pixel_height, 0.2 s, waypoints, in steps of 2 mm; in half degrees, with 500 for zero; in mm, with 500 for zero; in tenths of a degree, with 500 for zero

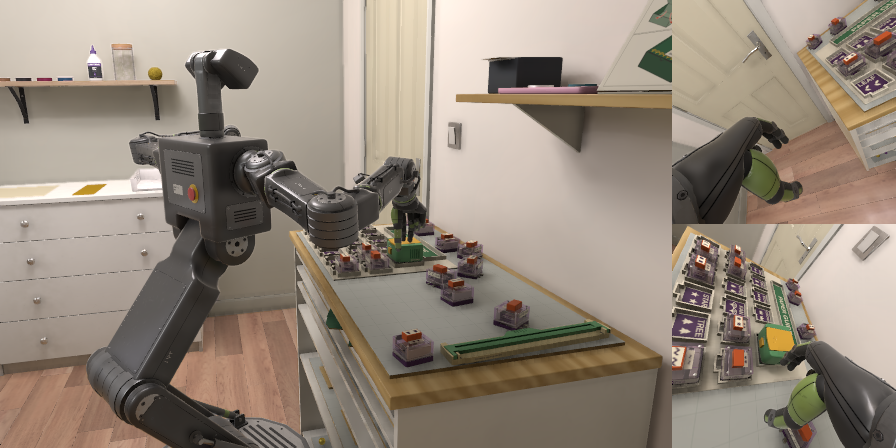R 166 373 1293, 0 100 0, 36 0 93, 69, tips 15 5 124, 24 89 125, 6 89 125, -10 40 66, -21 39 59. L -271 339 1904, 0 100 0, -92 0 -39, 60, tips 15 -9 125, 24 -84 125, 7 -84 126, -10 -41 66, -21 -39 59. Base. Camera 1339, 0 24 97, 100 1 0

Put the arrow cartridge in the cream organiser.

R412243483499518500501t500500500i500501500m500500500r500500500l501500500 L263187500500500500499t500500500i500500500m500500500r500500499l500500499 B500500500
